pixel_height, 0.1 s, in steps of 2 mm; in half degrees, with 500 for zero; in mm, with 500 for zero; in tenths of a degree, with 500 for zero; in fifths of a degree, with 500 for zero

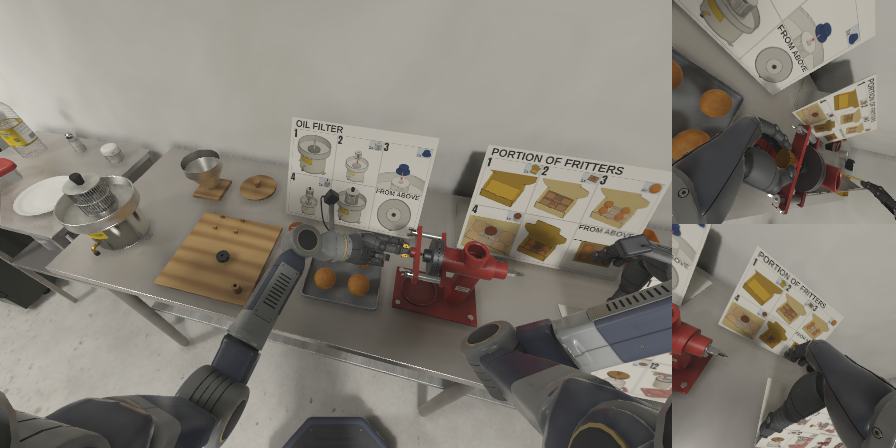R 476 456 246, 0 100 0, 42 0 91, 96, tips 15 -12 123, 21 106 124, 4 106 125, -13 107 122, -28 104 102. L 152 534 373, 97 1 -25, -17 -72 -68, 21, tips 15 -30 123, 24 -65 124, 6 -67 124, -10 -40 64, -21 -39 58. Base. Head 0 50. Camera 1527, 0 77 64, 100 0 0

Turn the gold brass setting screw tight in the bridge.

R604282535t500500500 L402249496515500496484t504472489i498513496m499514494r500500497l501500498 B500500500
